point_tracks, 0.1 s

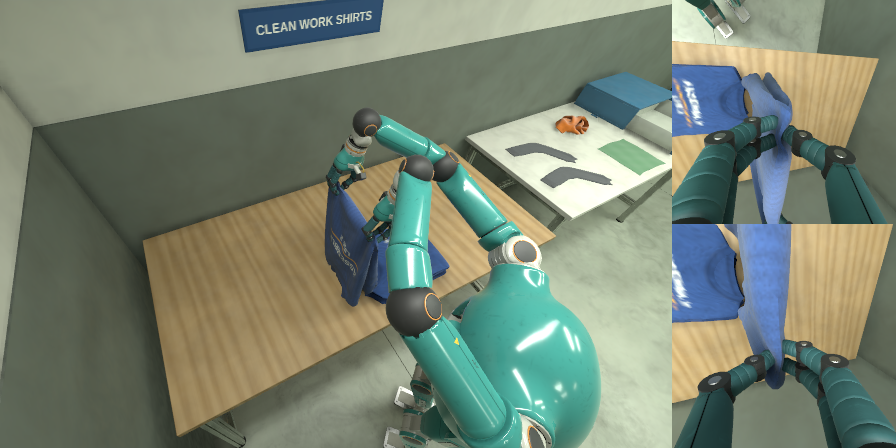R 2 -107 963, -32 63 71, -84 15 -52, 2, tips 0 -17 145, 12 3 146, -12 2 146. L 98 35 851, -33 64 70, -84 15 -53, 2, tips 0 5 144, 12 -13 146, -12 -14 146. Base. Camera 1099, 4 -64 -76
0: (349.7, 157.0, 0.878)
1: (338.8, 187.3, 0.968)
2: (332.7, 188.0, 0.957)
3: (0.000, -0.017, 0.145)
4: (0.012, 0.003, 0.146)
5: (-0.012, 0.002, 0.146)
10: (391.5, 205.9, 0.767)
11: (368.2, 236.6, 0.845)
12: (374.4, 235.3, 0.856)
13: (0.000, 0.005, 0.144)
14: (0.012, -0.013, 0.146)
15: (-0.012, -0.014, 0.146)
base: (0.000, 0.000, 0.000)

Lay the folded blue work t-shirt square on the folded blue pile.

0: (349.6, 157.5, 0.879)
1: (338.3, 187.8, 0.968)
2: (332.8, 188.4, 0.958)
3: (0.000, 0.011, 0.130)
4: (0.012, -0.018, 0.134)
5: (-0.012, -0.020, 0.134)
10: (391.3, 206.3, 0.767)
11: (368.2, 236.9, 0.846)
12: (374.0, 235.7, 0.856)
13: (0.000, -0.019, 0.128)
14: (0.012, 0.007, 0.137)
15: (-0.012, 0.005, 0.137)
